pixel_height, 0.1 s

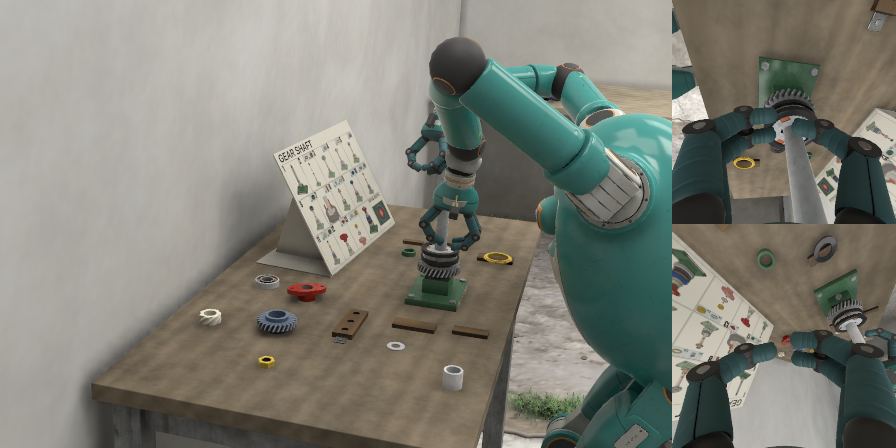R 220 560 2066, -36 80 -48, 70 -11 -70, 13, tips 0 -16 130, 12 14 130, -12 15 131. L 251 638 1776, -7 98 19, -97 -11 20, 14, tips 0 16 130, 12 -15 131, -12 -15 131. Camera 766, 1 32 95, 100 -3 0

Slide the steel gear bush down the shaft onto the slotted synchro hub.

R421171206500500500499i500500500m500500500 L448240143500500500499t500499500i500500500m500500500
